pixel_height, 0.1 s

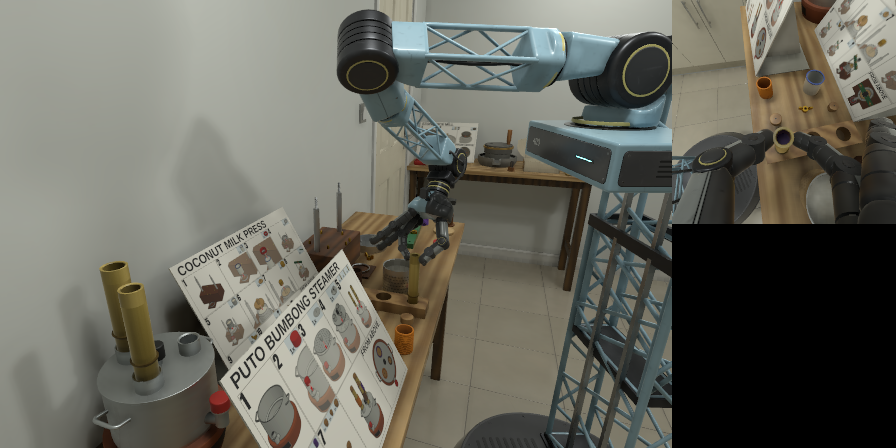R 204 441 992, -37 76 -53, -82 1 58, 21, tips 0 -24 175, 30 114 166, 0 20 177, -30 120 161. Base. Camera 605, 0 34 94, 100 1 0

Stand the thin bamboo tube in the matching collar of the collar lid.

R415248181500500500485t500514495i500496503m500479492r500492506 B500500500
